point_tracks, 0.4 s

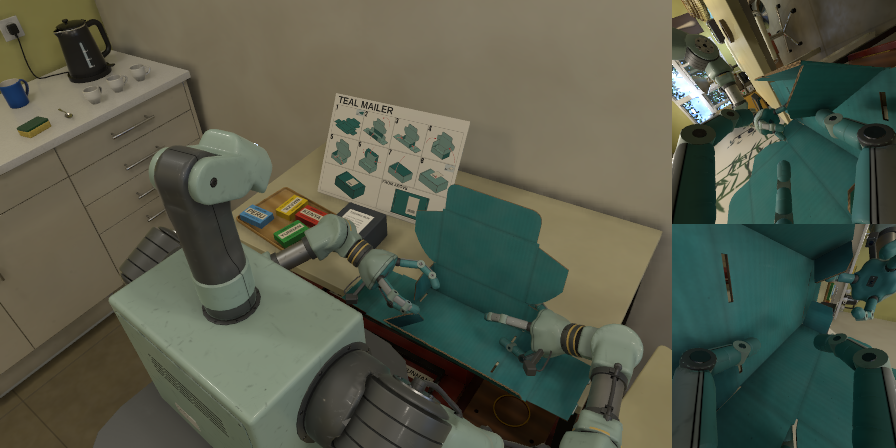R 355 211 1118, -56 -3 83, -10 -99 -10, 77, tips 0 -38 145, 40 23 146, -47 29 146. L 177 165 1127, 75 61 -25, -24 61 75, 80, tips 0 48 147, 41 -24 147, -42 -24 146. Base. Camera 951, -11 -77 -63
0: (554.2, 334.4, 1.019)
1: (504.5, 345.0, 1.123)
2: (501.4, 300.5, 1.113)
3: (0.000, -0.038, 0.145)
4: (0.040, 0.023, 0.146)
5: (-0.047, 0.029, 0.146)
10: (374.7, 265.3, 1.157)
11: (410.1, 311.9, 1.165)
12: (426.9, 288.3, 1.089)
13: (0.000, 0.048, 0.147)
14: (0.041, -0.024, 0.147)
15: (-0.042, -0.024, 0.146)
base: (0.000, 0.000, 0.000)

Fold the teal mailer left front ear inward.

0: (553.6, 336.6, 1.023)
1: (503.9, 347.6, 1.127)
2: (501.1, 301.7, 1.117)
3: (0.000, -0.047, 0.146)
5: (-0.043, 0.025, 0.146)
10: (382.6, 278.5, 1.136)
11: (412.6, 330.8, 1.137)
12: (429.9, 310.8, 1.059)
13: (0.000, 0.047, 0.147)
